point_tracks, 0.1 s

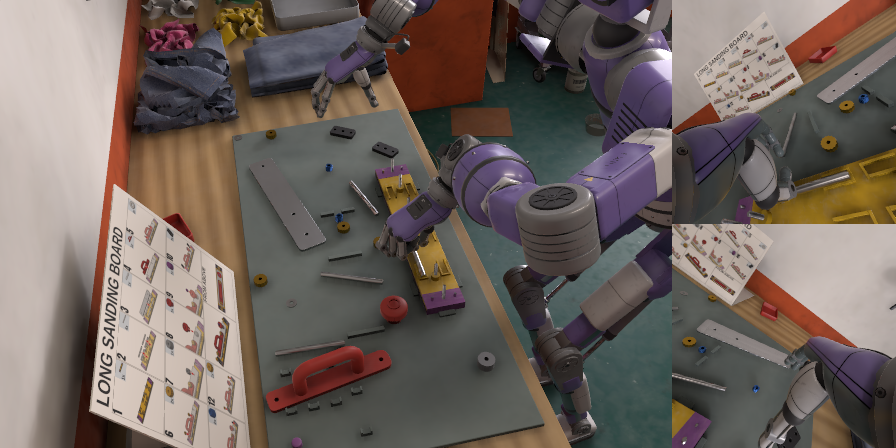R 23 -248 1336, 6 71 70, -98 18 -9, 96, tips 15 -12 123, 21 106 124, 4 106 125, -13 107 122. L 126 55 1170, 0 73 68, 92 -26 29, 8, tips 18 -31 107, 18 -64 108, 6 -43 70, -10 -42 62. Base. Camera 915, -7 -71 -70
0: (342.9, 54.9, 1.252)
1: (372.6, 101.4, 1.341)
2: (319.1, 110.2, 1.331)
3: (0.015, -0.012, 0.123)
4: (0.021, 0.106, 0.124)
5: (0.004, 0.106, 0.125)
6: (-0.013, 0.107, 0.122)
10: (408.0, 203.6, 1.089)
11: (409.3, 250.3, 1.175)
12: (395.9, 254.5, 1.166)
13: (0.018, -0.031, 0.107)
14: (0.018, -0.064, 0.108)
15: (0.006, -0.043, 0.070)
16: (-0.010, -0.042, 0.062)
base: (0.000, 0.000, 0.000)

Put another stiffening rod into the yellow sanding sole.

0: (342.7, 55.1, 1.252)
1: (372.5, 101.6, 1.341)
2: (318.9, 110.4, 1.331)
10: (399.9, 203.5, 1.083)
11: (402.0, 250.0, 1.169)
12: (389.5, 255.7, 1.159)
13: (0.018, -0.031, 0.106)
14: (0.018, -0.064, 0.109)
15: (0.006, -0.043, 0.073)
16: (-0.010, -0.041, 0.066)
